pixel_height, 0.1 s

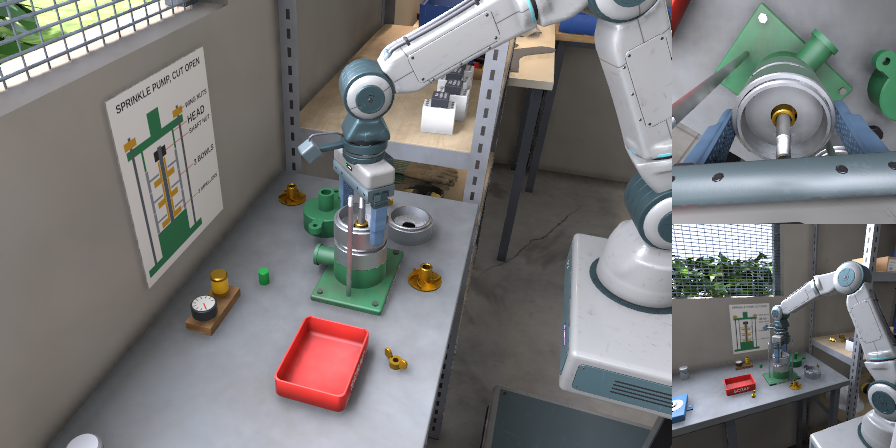R 44 513 760, 0 100 0, -45 0 89, 88. Base. Camera 629, 0 56 83, 100 -1 0

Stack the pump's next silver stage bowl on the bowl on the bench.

R362198160500500500490
